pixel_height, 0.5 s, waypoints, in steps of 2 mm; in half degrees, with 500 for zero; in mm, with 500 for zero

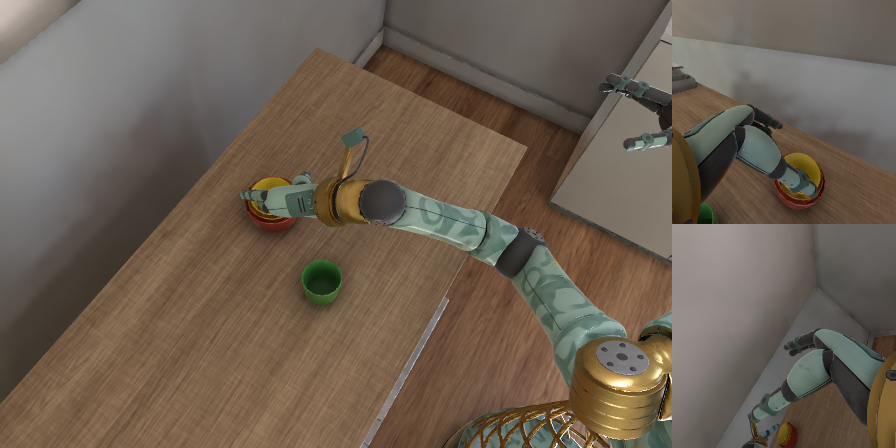R 341 500 430, -99 -14 7, 5 11 99, 81, tips 13 -10 103, 18 89 104, 3 90 105. L -65 714 460, -29 67 68, 92 0 39, 59, tips 13 10 103, 13 -87 105, 6 -36 62. Camera 1682, 3 87 49, 100 -3 0

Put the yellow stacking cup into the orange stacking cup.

R621111591500500500500 L283189513500500500501t500500500i500498499m500500500
